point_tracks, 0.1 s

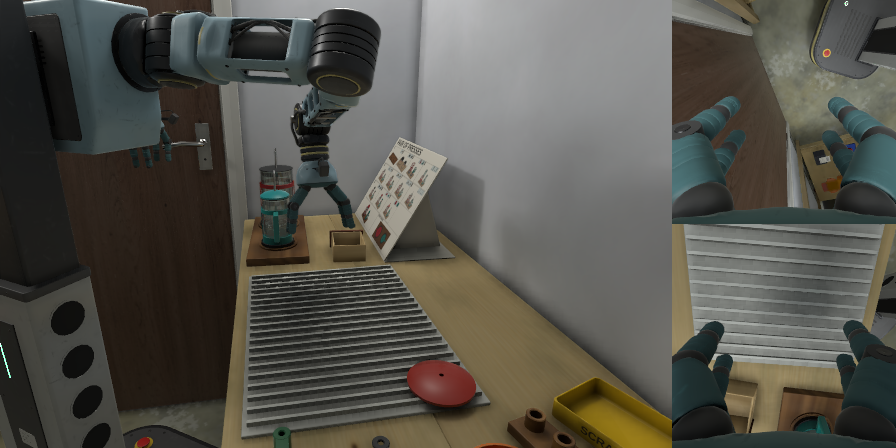R -34 1 902, 7 99 8, -97 9 -24, 109, tips 19 -63 131, 19 63 131, -19 63 131, -19 -62 132. L -514 -180 1193, 1 95 32, -17 31 -93, 80, tips 19 48 131, 19 -48 131, -19 -48 131, -19 48 131. Base. Camera 1201, -1 -95 -32
0: (314.8, 166.6, 0.892)
1: (348.3, 220.7, 0.917)
2: (288.9, 226.2, 0.887)
3: (0.019, -0.063, 0.131)
4: (0.019, 0.063, 0.131)
5: (-0.019, 0.063, 0.131)
6: (-0.019, -0.062, 0.132)
10: (145.5, 114.7, 1.155)
11: (141.3, 161.9, 1.146)
12: (161.6, 155.7, 1.239)
13: (0.019, 0.048, 0.131)
14: (0.019, -0.048, 0.131)
15: (-0.019, -0.048, 0.131)
16: (-0.019, 0.048, 0.131)
base: (0.000, 0.000, 0.000)

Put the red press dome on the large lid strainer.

0: (331.1, 179.4, 0.841)
1: (365.7, 237.1, 0.862)
2: (302.5, 242.1, 0.839)
4: (0.019, 0.062, 0.131)
5: (-0.019, 0.062, 0.131)
10: (145.5, 114.7, 1.155)
11: (141.2, 161.9, 1.146)
12: (161.7, 155.7, 1.240)
